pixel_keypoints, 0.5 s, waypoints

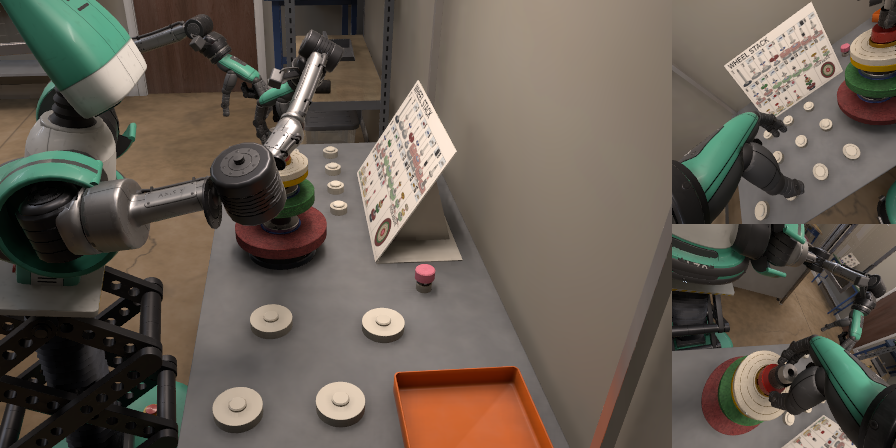R -117 -168 1252, 1 85 53, -80 -31 51, 42, tips 15 18 125, 24 75 125, 7 75 125, -10 40 66, -21 39 59. L -219 -274 1515, -1 92 38, -100 -2 3, 80, tips 15 1 124, 24 -94 125, 6 -95 125, -10 -40 66, -22 -39 59. Base. Camera 1574, 0 -85 -53

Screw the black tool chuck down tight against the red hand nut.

R438287501449375511432372490t501523495i499489499m499490498r500500497l501500498 L407256500390331500428332500t500500500i500500500m500500500r500500500l500500500 B500500500
